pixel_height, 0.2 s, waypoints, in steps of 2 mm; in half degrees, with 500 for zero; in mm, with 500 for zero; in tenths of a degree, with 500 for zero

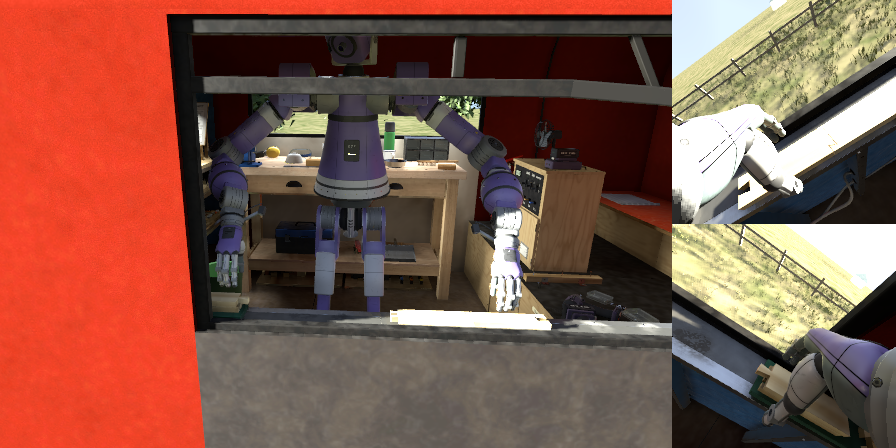R -272 476 1120, 6 100 0, -4 0 -100, 85, tips 15 -3 125, 21 96 126, 4 97 126, -12 97 122. L 444 513 1068, -7 100 2, 10 -2 100, 73, tips 15 -6 125, 21 -95 126, 4 -92 125, -12 -90 121. Base. Camera 1293, 0 28 96, 100 -1 0

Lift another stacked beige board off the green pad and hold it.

R230276406500500498499t500500500i500500500m500500500r500500500 L476288400500500503497t500500500i500504499m500504500r500502500 B500500500
